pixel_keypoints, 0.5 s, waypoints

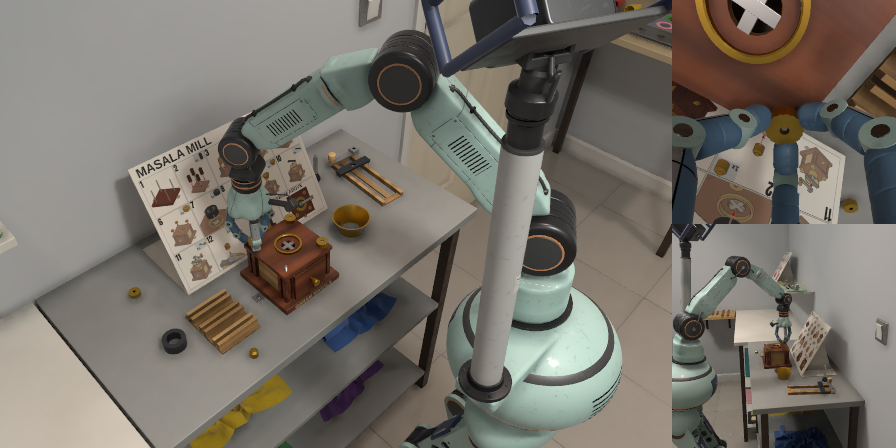R -178 31 1320, -1 73 69, -67 50 -54, 19, tips 0 -18 146, 17 9 146, -13 9 146. Base. Camera 1049, 2 -73 -68

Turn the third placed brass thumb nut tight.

R413456501422521491412517512t500508496i486493494m510491494 B500500500
